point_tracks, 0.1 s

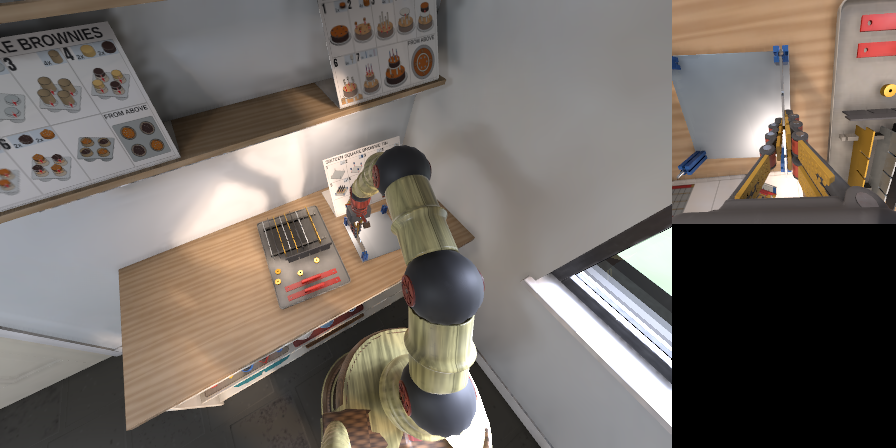R 92 35 1139, 0 56 83, -93 30 -21, 2. Base. Camera 1866, 0 -56 -83
0: (357.1, 215.2, 1.040)
1: (357.4, 229.9, 1.141)
2: (352.9, 231.4, 1.136)
base: (0.000, 0.000, 0.000)

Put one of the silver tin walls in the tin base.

0: (356.7, 217.9, 1.054)
1: (356.9, 232.2, 1.155)
2: (352.9, 233.6, 1.151)
